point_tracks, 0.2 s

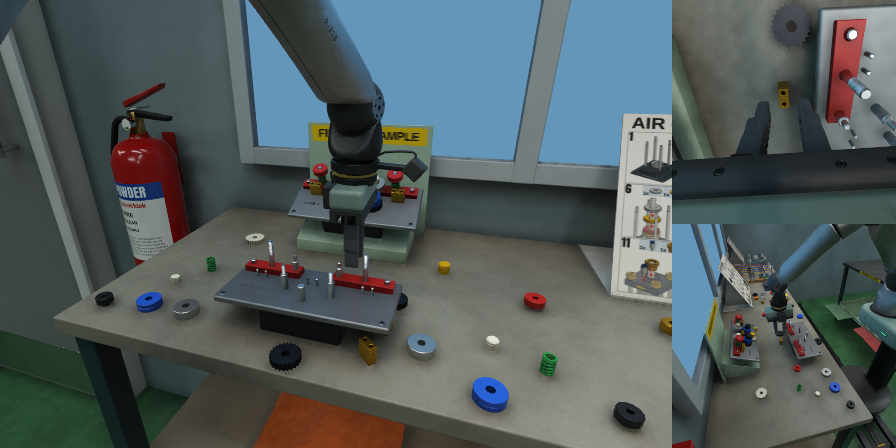R 29 47 587, 1 92 39, -27 38 -89, 26. Base. Camera 345, -1 -92 -39
0: (353.9, 179.5, 0.541)
1: (356.4, 246.8, 0.607)
2: (349.9, 259.8, 0.567)
base: (0.000, 0.000, 0.000)

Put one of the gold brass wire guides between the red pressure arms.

0: (353.8, 184.1, 0.543)
1: (356.4, 250.6, 0.610)
2: (349.9, 263.8, 0.570)
